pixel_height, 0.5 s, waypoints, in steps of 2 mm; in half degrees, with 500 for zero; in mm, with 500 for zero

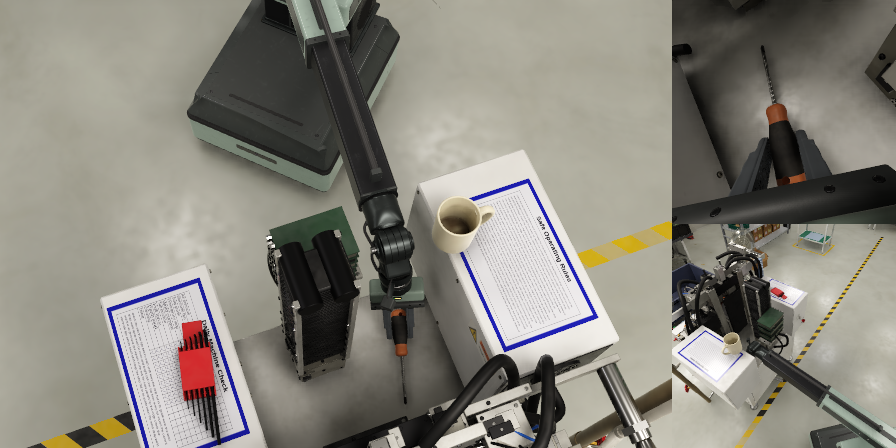R 183 1804 506, 12 89 -43, -99 12 -3, 33. Camera 2514, 2 92 39, 100 -2 0

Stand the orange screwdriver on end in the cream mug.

R407354384457492494467
